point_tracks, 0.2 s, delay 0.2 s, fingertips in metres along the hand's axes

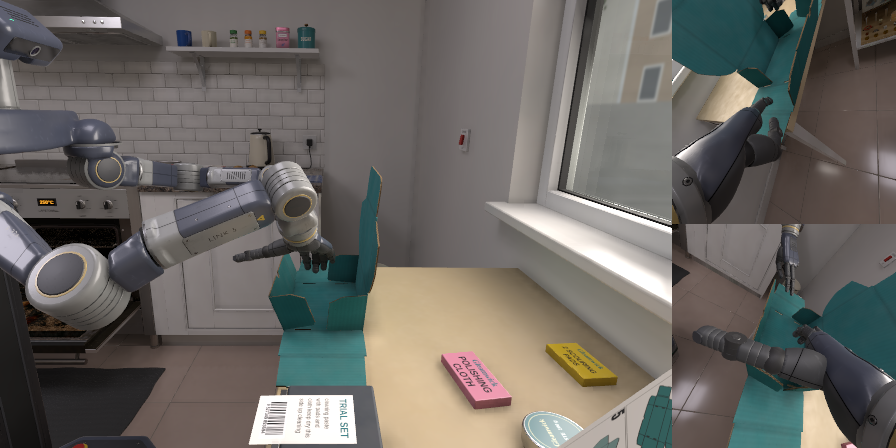R -69 121 752, -4 96 26, 20 -25 95, 96, tips 119 11 57, 21 130 107, 3 126 111, -13 131 105, -32 124 85. L -126 89 1159, -1 96 26, -65 -21 73, 50, tips 27 -84 87, 27 -143 97, 4 -153 102, -10 -37 59, -21 -38 54. Base. Camera 1231, 1 -97 -26
0: (299.2, 226.1, 0.720)
1: (288.6, 301.1, 0.697)
2: (306.2, 275.9, 0.807)
3 thumb: (0.119, 0.011, 0.057)
4 index: (0.021, 0.130, 0.107)
5 middle: (0.003, 0.126, 0.111)
6 ring: (-0.013, 0.131, 0.105)
7 little: (-0.032, 0.124, 0.085)
10: (290.7, 213.5, 1.127)
11: (284.8, 250.7, 1.184)
12: (298.6, 257.0, 1.133)
13 thumb: (0.027, -0.084, 0.087)
14 index: (0.027, -0.143, 0.097)
15 middle: (0.004, -0.153, 0.102)
16 ring: (-0.010, -0.037, 0.059)
17 little: (-0.021, -0.038, 0.054)
base: (0.000, 0.000, 0.000)

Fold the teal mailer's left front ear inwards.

0: (289.9, 214.1, 0.726)
1: (275.3, 287.2, 0.714)
2: (308.7, 263.1, 0.812)
6 ring: (-0.013, 0.131, 0.104)
10: (290.6, 213.4, 1.127)
11: (284.7, 250.6, 1.184)
12: (298.6, 257.0, 1.133)
13 thumb: (0.027, -0.083, 0.088)
14 index: (0.028, -0.144, 0.097)
16 ring: (-0.010, -0.038, 0.059)
